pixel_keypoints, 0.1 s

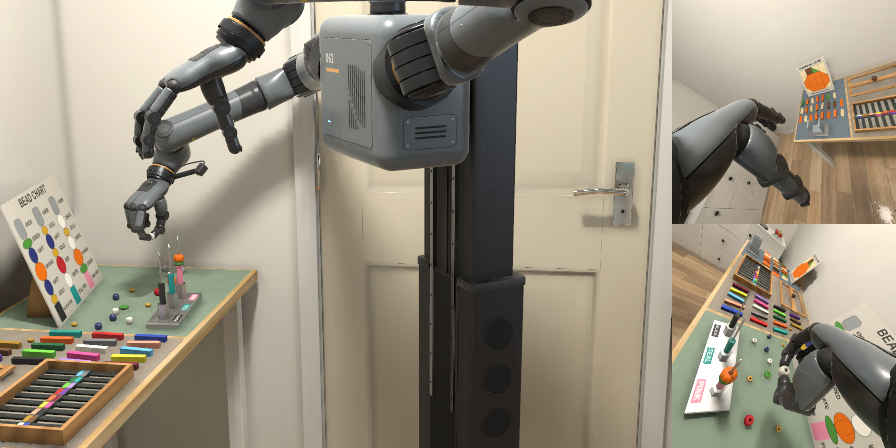R -417 35 2007, 0 98 18, -54 15 -83, 3, tips 17 31 107, 25 57 109, 6 44 66, -13 42 58. L -189 -102 1164, -4 97 22, 93 -5 37, 96, tips 17 13 122, 29 -106 123, 6 -107 125, -18 -107 121. Base. Camera 639, -2 -97 -23

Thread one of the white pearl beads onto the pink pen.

R324428493329508492324509494t501504499i500497499m500500500r500500500 L354240500 B500500500
